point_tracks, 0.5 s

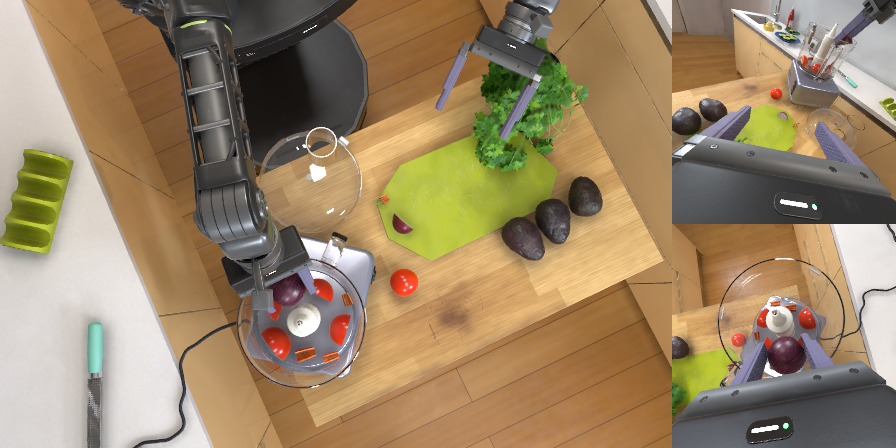R -73 109 891, 18 48 86, -90 42 -5, 58. L 239 -186 992, -38 84 39, -92 -40 -2, 110. Camera 1179, 0 -12 -99
0: (266.1, 260.5, 0.788)
1: (310.7, 282.2, 0.893)
2: (265.2, 303.8, 0.889)
10: (506.1, 49.7, 0.945)
11: (438.0, 100.8, 0.991)
12: (506.2, 131.0, 0.993)

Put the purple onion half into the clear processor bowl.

0: (275.7, 272.8, 0.841)
1: (310.0, 285.0, 0.953)
2: (272.7, 302.6, 0.950)
10: (506.0, 49.7, 0.945)
11: (438.0, 100.8, 0.991)
12: (506.1, 131.0, 0.993)
